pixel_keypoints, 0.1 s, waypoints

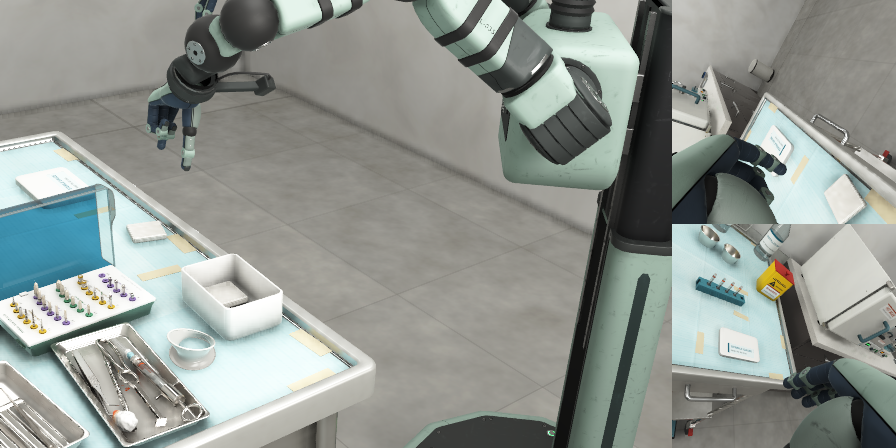R -157 -291 1383, -5 90 44, -99 -9 8, 81, tips 13 -10 103, 18 89 104, 3 90 105, -11 90 102. L -223 -99 1251, -18 91 37, 56 40 -72, 46, tips 12 1 105, 13 -79 106, 5 -37 63, -8 -34 56. Camera 1474, 5 -90 -44

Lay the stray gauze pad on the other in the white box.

R397115500 L338283515336421512319394516t500501500i500500500m500500500r499500500
